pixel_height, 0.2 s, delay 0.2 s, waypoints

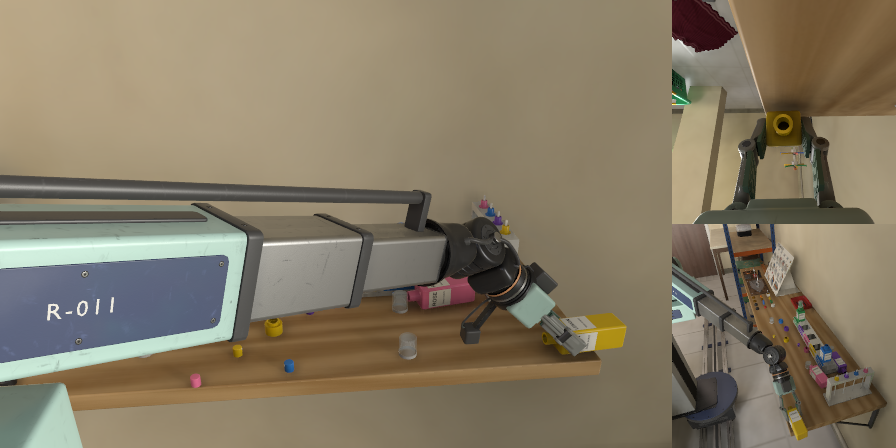R 329 498 700, 70 71 11, -16 0 99, 39. Camera 530, -1 40 92, 100 3 0

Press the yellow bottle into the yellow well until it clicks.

R568304083499501500490
